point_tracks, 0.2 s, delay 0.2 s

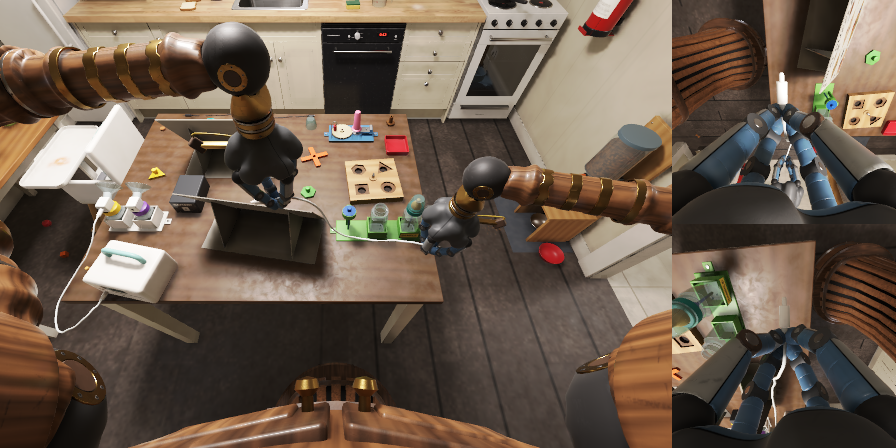R 258 60 789, -9 52 85, -76 52 -39, 0, tips 0 -7 179, 10 1 179, 1 10 180, -9 2 181. L -123 -54 606, 1 54 84, -70 -60 39, 0, tips 0 7 182, 10 -2 183, -1 -10 182, -11 -1 182. Base. Head 0 57. Camera 939, 0 -54 -84
0: (448.6, 222.1, 0.686)
1: (432.2, 243.0, 0.793)
2: (427.6, 247.1, 0.785)
3: (0.000, -0.007, 0.179)
4: (0.010, 0.001, 0.179)
5: (0.001, 0.010, 0.180)
6: (-0.009, 0.002, 0.181)
10: (263.8, 154.5, 0.505)
11: (273.1, 194.2, 0.610)
12: (279.0, 199.7, 0.602)
13: (0.000, 0.007, 0.182)
14: (0.010, -0.002, 0.183)
15: (-0.001, -0.010, 0.182)
16: (-0.011, -0.001, 0.182)
base: (0.000, 0.000, 0.000)
head: (0.001, 0.999)

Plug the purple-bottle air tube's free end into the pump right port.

0: (465.1, 195.1, 0.601)
1: (446.2, 223.1, 0.707)
2: (441.4, 227.7, 0.699)
3: (0.000, 0.019, 0.160)
4: (-0.027, 0.000, 0.151)
5: (0.000, -0.027, 0.150)
6: (0.031, 0.000, 0.149)
10: (221.5, 158.6, 0.511)
11: (237.4, 197.2, 0.616)
12: (242.9, 202.6, 0.609)
13: (0.000, -0.024, 0.161)
14: (-0.035, 0.000, 0.150)
15: (0.000, 0.033, 0.150)
16: (0.031, 0.000, 0.150)
head: (-0.002, 0.999)
